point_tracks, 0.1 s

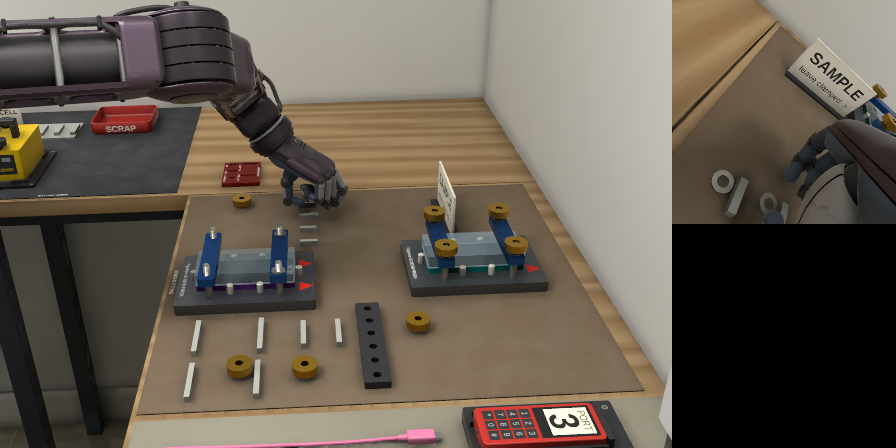R -32 -21 1142, 1 88 48, 99 4 -11, 15, tips 15 20 91, 14 59 92, 5 37 62, -8 34 55, -18 32 50. Base. Camera 537, -2 -88 -48
0: (310.6, 131.1, 1.085)
1: (301.0, 207.9, 1.144)
2: (325.1, 208.9, 1.140)
3: (0.015, 0.020, 0.091)
4: (0.014, 0.059, 0.092)
5: (0.005, 0.037, 0.062)
6: (-0.008, 0.034, 0.055)
7: (-0.018, 0.032, 0.050)
base: (0.000, 0.000, 0.000)

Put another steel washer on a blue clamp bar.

0: (310.6, 139.5, 1.090)
1: (301.2, 215.7, 1.149)
2: (325.2, 216.7, 1.145)
3: (0.015, 0.019, 0.091)
7: (-0.018, 0.032, 0.049)
